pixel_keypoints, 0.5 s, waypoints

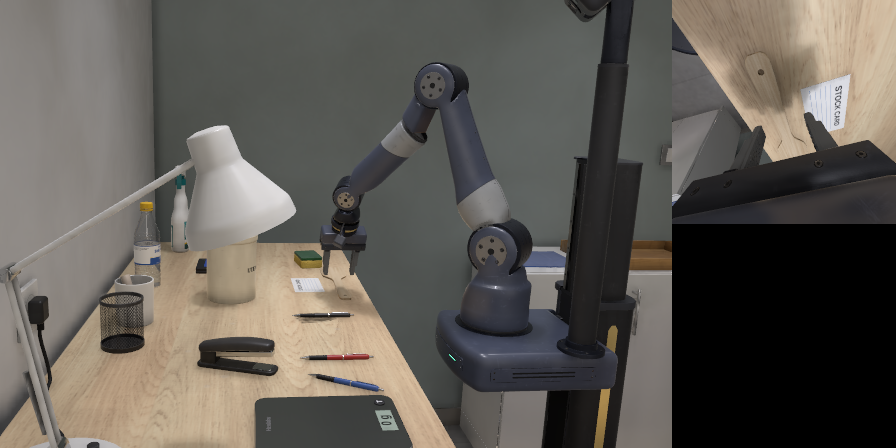R 8 117 1642, -11 85 51, -99 -2 -17, 58. Camera 1365, 4 -98 -19

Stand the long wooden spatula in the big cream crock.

R508520506519577506489578507
